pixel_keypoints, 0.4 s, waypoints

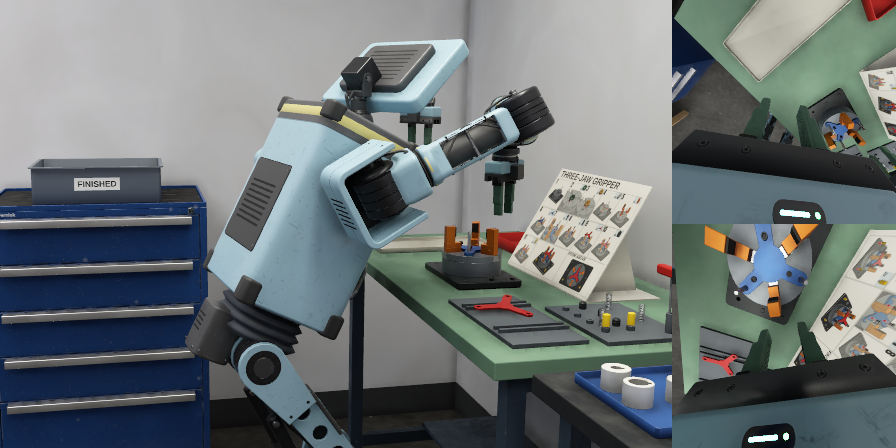R 413 -36 2050, 0 99 17, 66 -13 74, 38. L 238 -214 2373, -1 99 17, 78 11 -62, 38. Base. Camera 487, 1 -99 -17

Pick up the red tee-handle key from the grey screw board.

R706412432695491434711487432 L583324500 B500500500
